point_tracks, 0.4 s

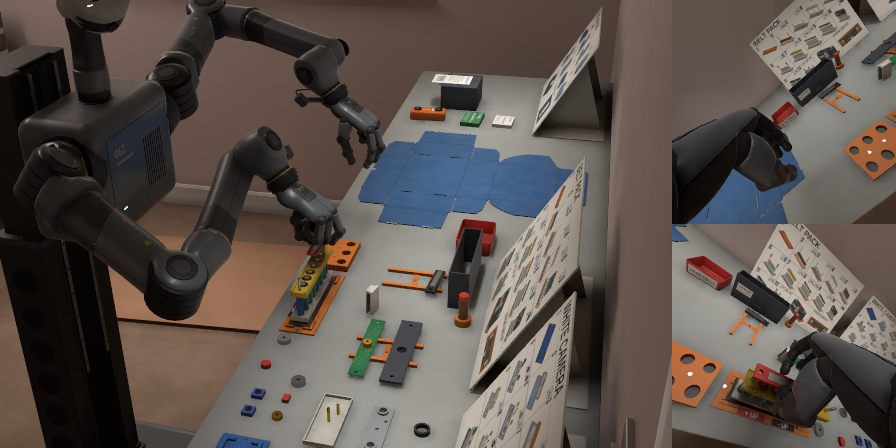R -35 42 1708, 3 88 47, 89 19 -41, 6, tips 17 30 108, 25 60 109, 6 45 63, -13 42 57. L 52 -141 1914, 3 88 47, -93 -14 34, 20, tips 17 -28 124, 25 -65 125, 6 -65 125, -13 -40 67. Base. Camera 1789, -3 -88 -47
0: (314.5, 189.1, 1.652)
1: (311.1, 243.0, 1.714)
2: (323.1, 245.6, 1.703)
3: (0.017, 0.030, 0.108)
4: (0.025, 0.060, 0.109)
5: (0.006, 0.045, 0.063)
6: (-0.013, 0.042, 0.057)
10: (357.5, 106.6, 1.858)
11: (350.1, 157.4, 1.921)
12: (367.4, 159.6, 1.907)
13: (0.017, -0.028, 0.124)
14: (0.025, -0.065, 0.125)
15: (0.006, -0.065, 0.125)
16: (-0.013, -0.040, 0.067)
base: (0.000, 0.000, 0.000)

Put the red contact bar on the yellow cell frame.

0: (315.2, 198.4, 1.660)
1: (313.2, 252.0, 1.721)
2: (322.3, 254.0, 1.713)
3: (0.018, 0.039, 0.104)
4: (0.025, 0.053, 0.105)
6: (-0.013, 0.041, 0.058)
10: (357.5, 106.7, 1.858)
11: (350.0, 157.5, 1.921)
12: (367.5, 159.6, 1.907)
13: (0.017, -0.029, 0.124)
15: (0.006, -0.066, 0.125)
16: (-0.013, -0.040, 0.066)
